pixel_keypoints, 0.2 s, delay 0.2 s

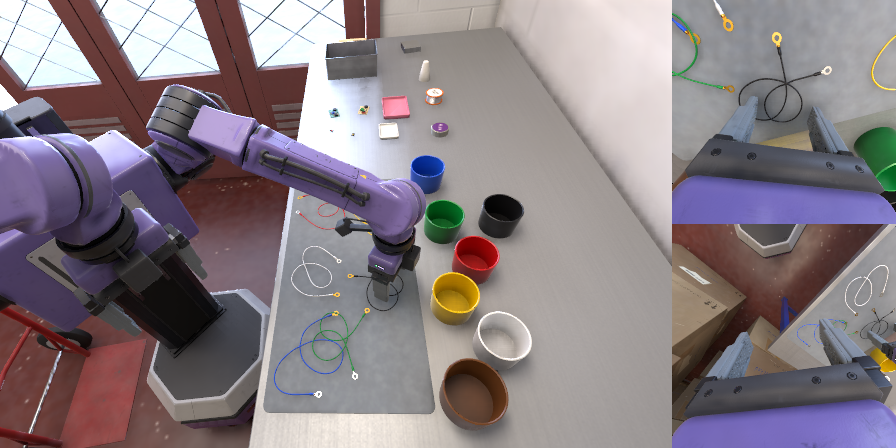R -231 96 457, 10 64 77, 65 -62 44, 94. L 108 106 669, 10 64 76, 51 -69 51, 71. Camera 611, -10 -64 -77

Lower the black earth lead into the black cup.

R275525500 L555532518563558515543612516
